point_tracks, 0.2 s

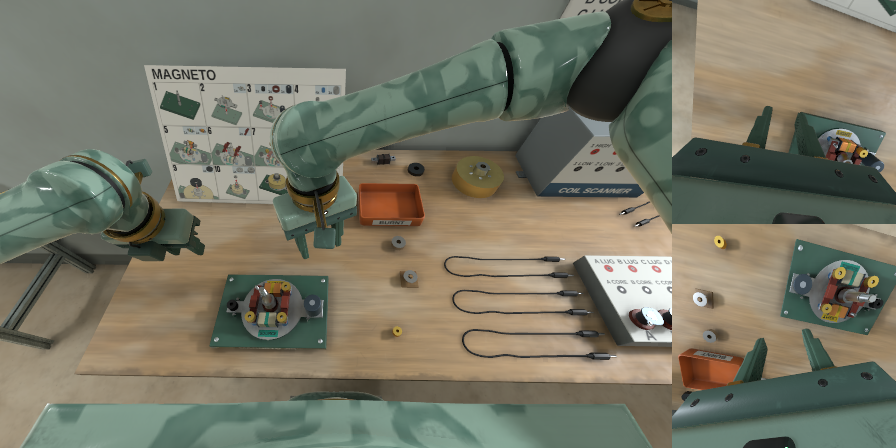R -27 36 468, 2 62 78, -91 34 -24, 50. L -271 44 490, 0 38 92, 100 0 0, 33. Base. Head 0 55. Camera 537, 0 -57 -82
0: (313.6, 194.5, 0.375)
1: (337.8, 236.5, 0.477)
2: (300.6, 250.8, 0.460)
10: (142.0, 221.8, 0.379)
11: (200.2, 247.2, 0.490)
12: (171.0, 247.4, 0.489)
base: (0.000, 0.000, 0.000)
head: (0.000, 0.962)

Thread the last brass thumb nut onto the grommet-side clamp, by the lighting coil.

0: (343.1, 176.9, 0.394)
1: (360.7, 219.0, 0.498)
2: (329.8, 238.0, 0.474)
10: (180.3, 223.2, 0.383)
11: (229.1, 249.9, 0.492)
12: (200.1, 250.0, 0.492)
